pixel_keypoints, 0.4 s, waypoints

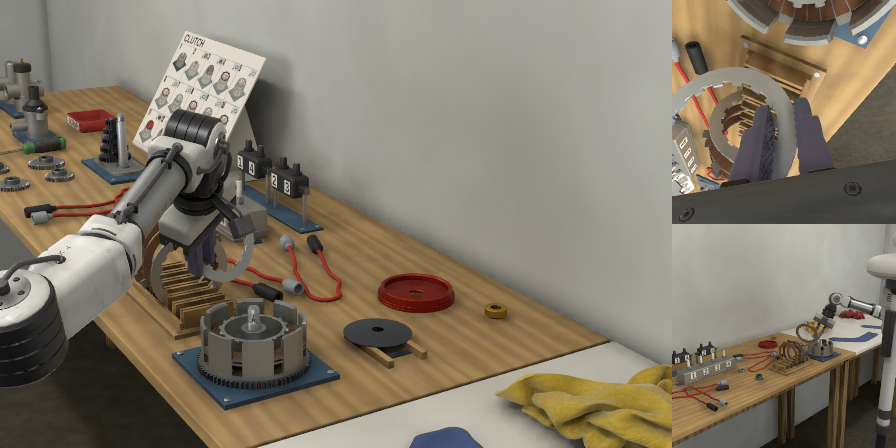R -185 50 1414, -5 68 73, -49 62 -61, 17. Base. Camera 648, 1 -94 -33

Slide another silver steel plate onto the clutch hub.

R358485472394562469393586471 B500500500
